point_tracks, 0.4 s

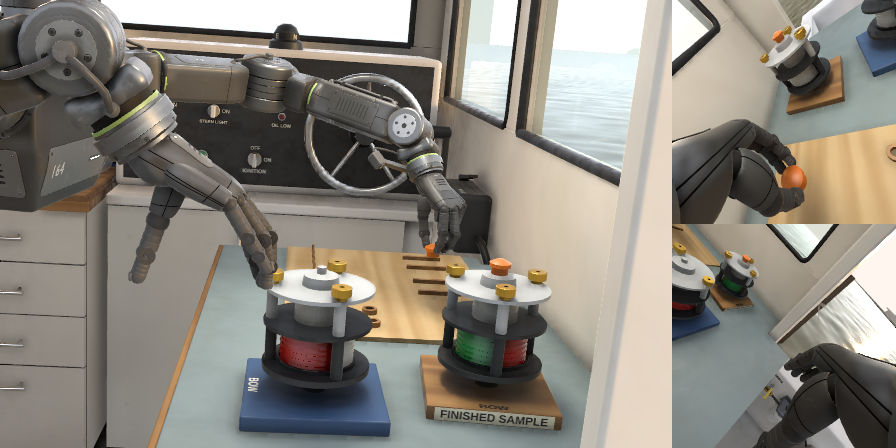R -111 39 671, -7 97 23, 97 1 24, 81, tips 13 -10 103, 18 89 104, 3 90 105, -11 90 102, -24 88 86. L 164 34 1361, -6 97 23, -59 -22 77, 22, tips 12 -20 104, 20 -54 106, 5 -55 105, -8 -34 49, -18 -33 44. Base. Camera 467, 7 -97 -23
0: (204.6, 124.1, 0.643)
1: (136.7, 270.3, 0.659)
2: (260.8, 270.3, 0.682)
3: (0.013, -0.010, 0.103)
4: (0.018, 0.089, 0.104)
5: (0.003, 0.090, 0.105)
6: (-0.011, 0.090, 0.102)
7: (-0.024, 0.088, 0.086)
10: (440.3, 172.2, 1.333)
11: (425.0, 240.4, 1.377)
12: (442.2, 246.4, 1.344)
13: (0.012, -0.020, 0.104)
14: (0.020, -0.054, 0.106)
15: (0.005, -0.055, 0.105)
16: (-0.008, -0.034, 0.049)
17: (-0.018, -0.033, 0.044)
base: (0.000, 0.000, 0.000)

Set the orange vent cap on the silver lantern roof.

0: (204.7, 124.1, 0.643)
1: (136.7, 270.4, 0.659)
2: (260.9, 270.3, 0.682)
10: (415.9, 143.4, 1.222)
11: (405.0, 219.4, 1.261)
12: (412.6, 223.6, 1.237)
13: (0.013, -0.032, 0.102)
14: (0.019, -0.046, 0.104)
15: (0.005, -0.049, 0.103)
16: (-0.009, -0.035, 0.047)
17: (-0.018, -0.035, 0.043)
